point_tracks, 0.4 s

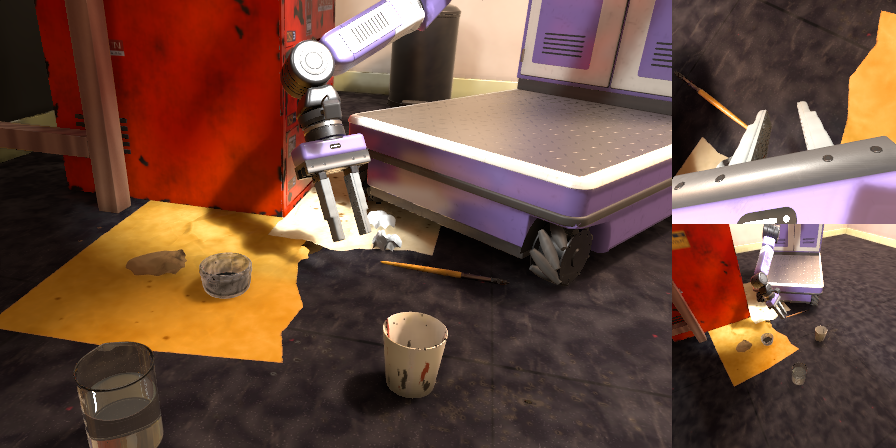R 23 9 835, 26 96 -4, -87 22 -44, 36. Camera 422, 3 -92 -40
0: (329.5, 155.3, 0.840)
1: (365.0, 225.1, 0.847)
2: (334.1, 233.1, 0.822)

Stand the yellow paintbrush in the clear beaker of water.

0: (347.4, 164.4, 0.846)
1: (396.6, 221.5, 0.870)
2: (380.0, 235.1, 0.827)
